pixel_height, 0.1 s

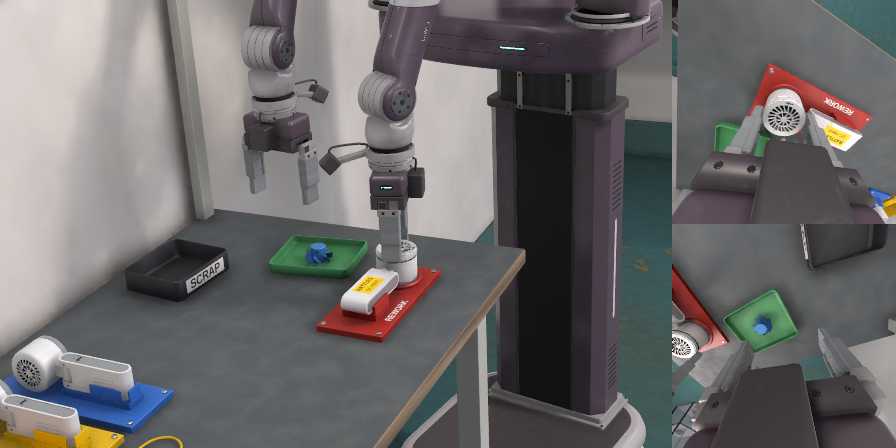R -129 632 1613, 1 100 0, -80 1 60, 94. L 36 682 1491, 0 100 0, -19 -1 -98, 58. Base. Camera 750, -3 40 92, 100 7 0

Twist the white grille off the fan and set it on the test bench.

R283188118 L394232085500498500490 B500500500
